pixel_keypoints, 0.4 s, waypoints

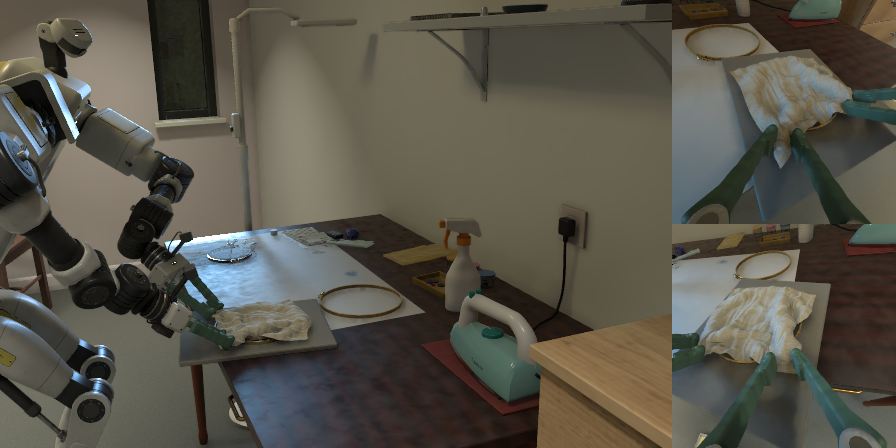R -240 242 1429, 64 48 60, 58 20 -79, 23. L -289 201 1585, 75 66 -8, -33 26 -91, 21. Camera 1379, -3 -96 -27

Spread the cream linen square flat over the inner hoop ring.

R339636491379664494390676489 L338571505369628502380616508
